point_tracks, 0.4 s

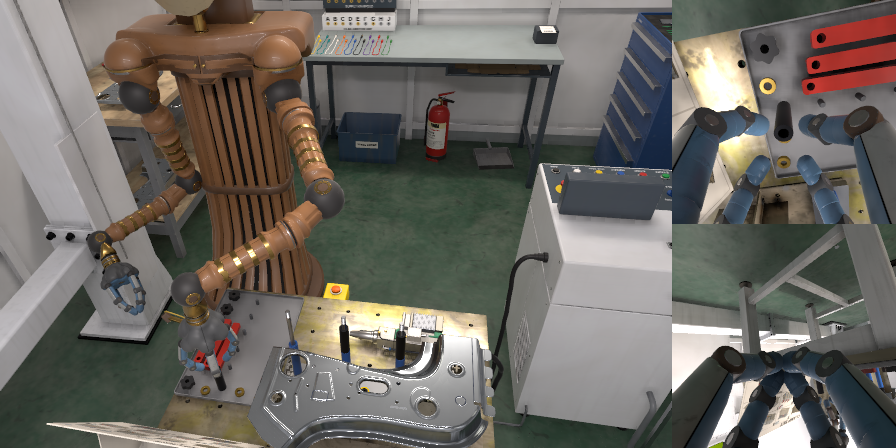R -700 298 1689, 54 83 -17, 70 -55 -45, 6, tips 0 -14 178, 11 -2 179, 1 11 178, -11 -1 179. L -340 379 1332, 5 79 62, -41 -55 73, 50, tips 0 35 179, 35 0 179, 0 -35 179, -35 0 179. Base. Camera 1233, -5 -78 -62
0: (119.7, 278.9, 1.709)
1: (133.6, 309.6, 1.695)
2: (137.4, 306.1, 1.683)
3: (0.000, -0.014, 0.178)
4: (0.011, -0.002, 0.179)
5: (0.001, 0.011, 0.178)
6: (-0.011, -0.001, 0.179)
10: (202.5, 331.9, 1.258)
11: (209.4, 350.5, 1.358)
12: (215.0, 369.7, 1.307)
13: (0.000, 0.035, 0.179)
14: (0.035, 0.000, 0.179)
15: (0.000, -0.035, 0.179)
16: (-0.035, 0.000, 0.179)
base: (0.000, 0.000, 0.000)

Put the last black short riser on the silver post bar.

0: (119.7, 278.9, 1.709)
1: (134.0, 309.2, 1.694)
2: (137.0, 306.6, 1.685)
3: (0.000, -0.011, 0.177)
4: (0.007, -0.003, 0.177)
5: (0.001, 0.008, 0.176)
6: (-0.006, 0.000, 0.177)
10: (203.2, 334.8, 1.266)
11: (210.3, 353.9, 1.363)
12: (215.5, 371.5, 1.316)
13: (0.000, 0.031, 0.179)
14: (0.032, 0.000, 0.179)
15: (0.000, -0.031, 0.179)
16: (-0.030, 0.000, 0.179)
